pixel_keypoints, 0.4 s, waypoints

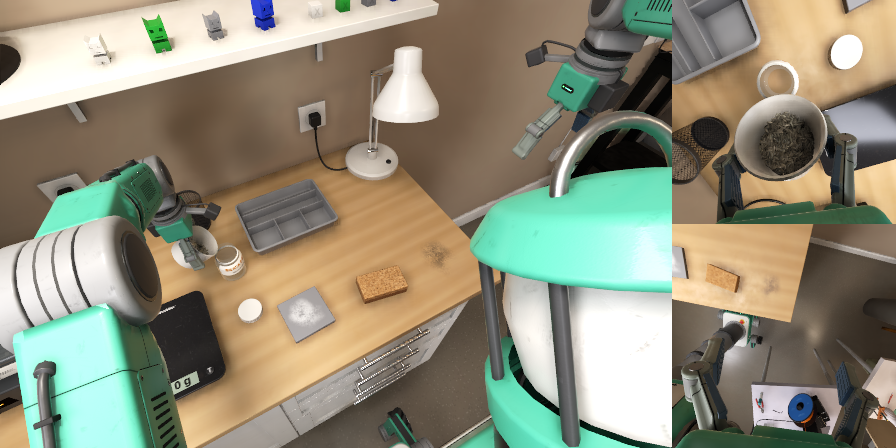R 355 -134 577, 0 62 78, 89 -35 28, 116. L -308 56 766, 9 60 80, 31 74 -59, 76. Base. Camera 1655, 0 -62 -79

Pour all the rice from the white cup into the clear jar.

R751276500 L339485500362558505359516493 B500500500
